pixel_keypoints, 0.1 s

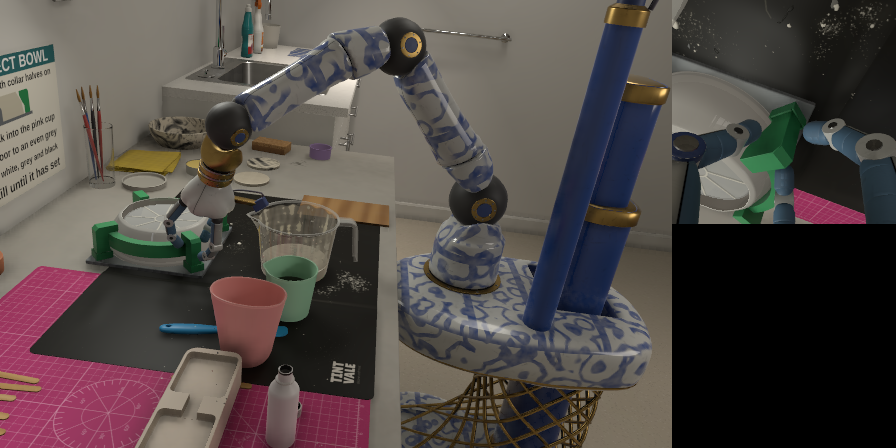R -255 36 1035, -34 76 55, -34 44 -83, 42, tips 0 -30 147, 24 14 146, -25 15 146. Base. Camera 549, 10 -91 -41

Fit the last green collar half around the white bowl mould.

R375450500370515502350541498t500500500i502502500m498500500 B500500500
